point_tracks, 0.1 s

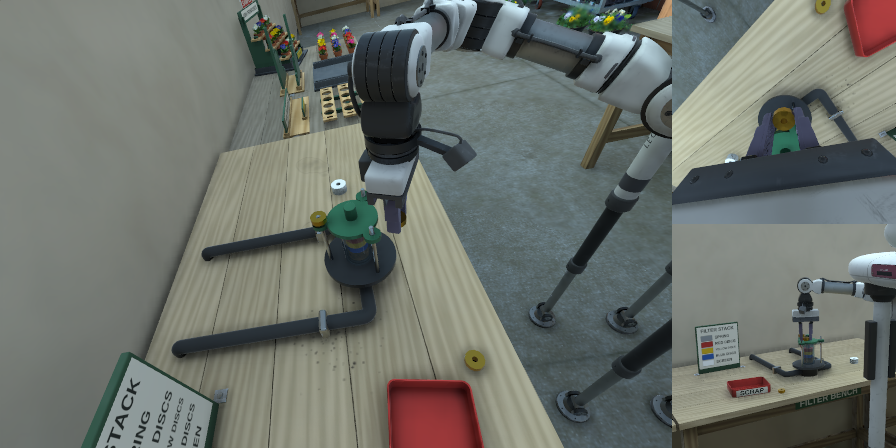R 96 -11 473, 18 69 70, -36 71 -61, 28. Base. Camera 534, -19 -69 -70
0: (392.3, 150.8, 0.388)
1: (399.3, 205.9, 0.487)
2: (392.1, 227.1, 0.458)
base: (0.000, 0.000, 0.000)

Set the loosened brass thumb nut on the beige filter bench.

0: (412.2, 162.0, 0.400)
1: (416.1, 220.2, 0.488)
2: (408.1, 227.2, 0.481)
